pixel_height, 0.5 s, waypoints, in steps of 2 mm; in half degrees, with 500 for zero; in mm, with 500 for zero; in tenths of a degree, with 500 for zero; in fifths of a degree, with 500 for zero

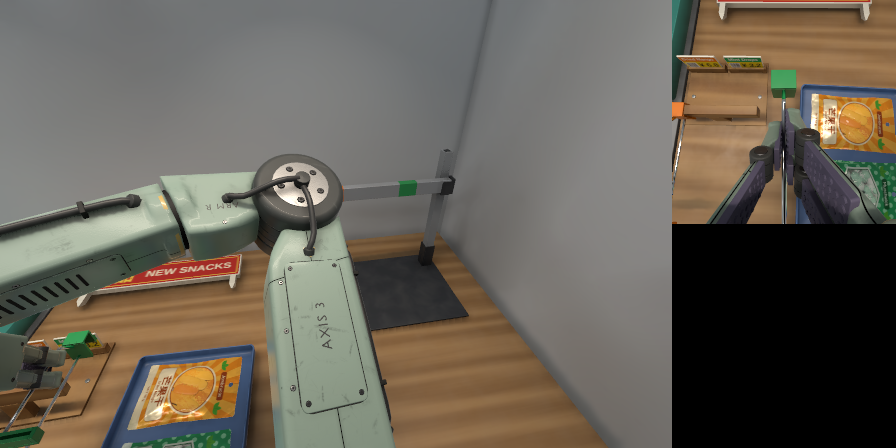R -378 379 233, -11 86 51, 98 1 18, 2. Base. Head 9 33. Camera 1349, 0 55 84, 100 0 0

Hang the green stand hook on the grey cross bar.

R186289515499501499498 B500500500 E501500
